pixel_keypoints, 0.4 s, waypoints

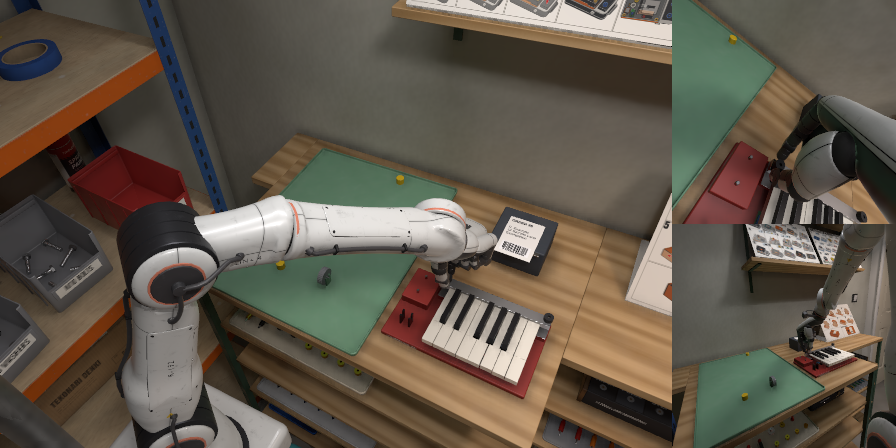R 234 105 1063, 8 71 69, 54 -62 57, 5, tips 20 48 176, 22 84 178, 9 63 99, -14 58 88, -31 57 80. Base. Camera 1801, -9 -69 -71

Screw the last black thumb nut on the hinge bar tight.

R614513500609577502611568498t485505500i514496499m500500500r500500500l501500500 B500500500
